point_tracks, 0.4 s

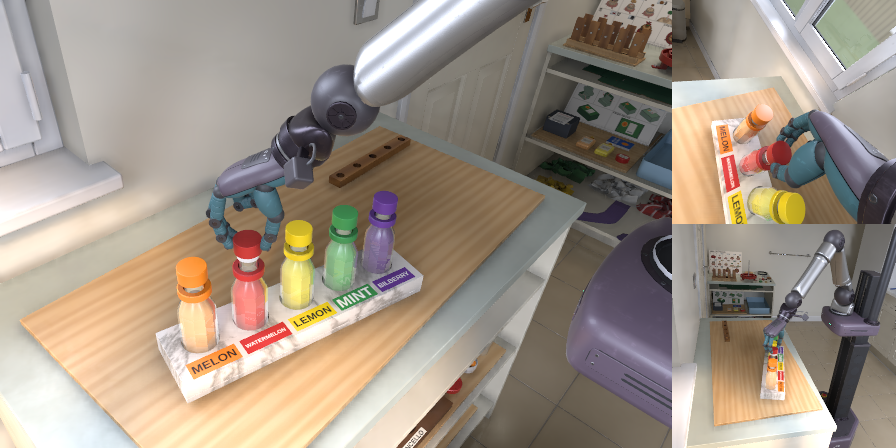R -118 20 712, -7 79 60, -98 -16 10, 31, tips 15 23 124, 24 69 125, 6 68 125, -10 42 56, -22 42 51. Base. Camera 1491, 7 -80 -60
0: (243.1, 159.5, 0.639)
1: (264.6, 240.9, 0.709)
2: (227.7, 234.6, 0.714)
3: (0.015, 0.023, 0.124)
4: (0.024, 0.069, 0.125)
5: (0.006, 0.068, 0.125)
6: (-0.010, 0.042, 0.056)
7: (-0.022, 0.042, 0.051)
base: (0.000, 0.000, 0.000)

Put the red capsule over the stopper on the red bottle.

0: (243.5, 168.5, 0.646)
1: (259.5, 247.4, 0.717)
2: (233.4, 242.9, 0.721)
3: (0.015, 0.042, 0.119)
4: (0.023, 0.059, 0.123)
5: (0.006, 0.060, 0.122)
6: (-0.010, 0.043, 0.056)
